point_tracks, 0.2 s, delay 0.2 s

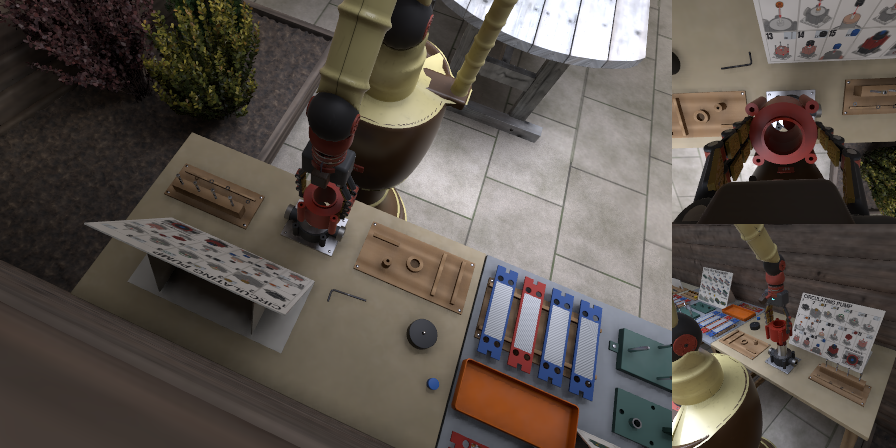R -27 -55 857, -8 43 90, -92 -38 10, 92. Base. Camera 1756, 8 -42 -91
0: (326.2, 169.2, 0.749)
1: (345.9, 208.2, 0.851)
2: (300.4, 189.5, 0.862)
base: (0.000, 0.000, 0.000)

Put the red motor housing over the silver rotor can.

0: (319.3, 163.1, 0.764)
1: (337.6, 201.2, 0.867)
2: (296.1, 184.0, 0.877)
